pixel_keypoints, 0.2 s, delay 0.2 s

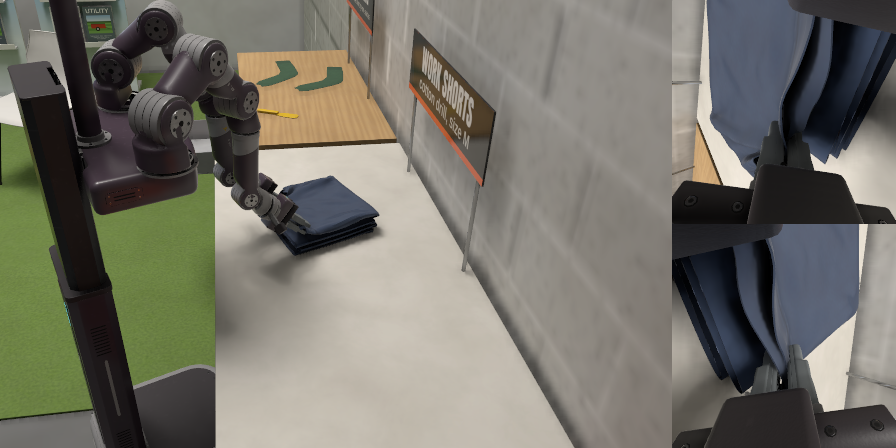R -95 7 1787, 64 37 68, 59 -79 -12, 13. L -162 -59 1888, 63 37 68, -60 79 12, 7. Base. Camera 1857, 2 -84 -54

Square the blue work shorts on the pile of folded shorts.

R435480501462509500468499501 L417448501443475500447468501 B500500500
